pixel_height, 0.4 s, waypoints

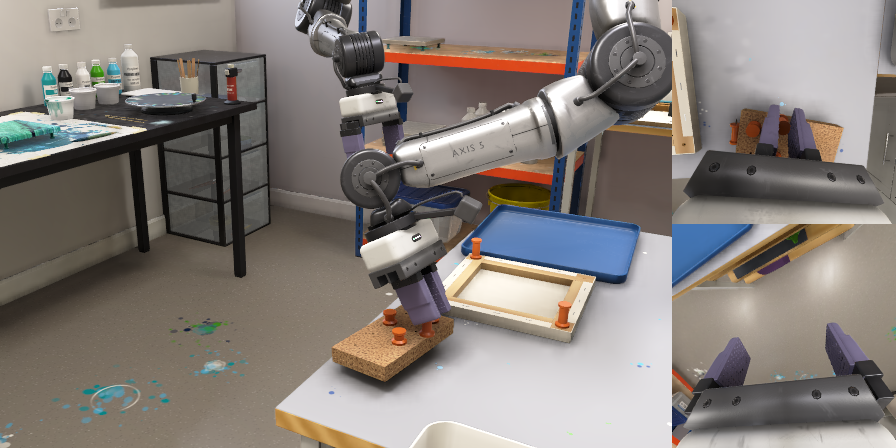R 73 304 1220, 18 97 -18, -69 0 -72, 94. L 115 388 769, 41 85 -32, -62 0 -79, 15. Base. Camera 462, 0 34 94, 100 0 0

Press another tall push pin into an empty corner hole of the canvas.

R375151159 L428308075500500500485 B500500500
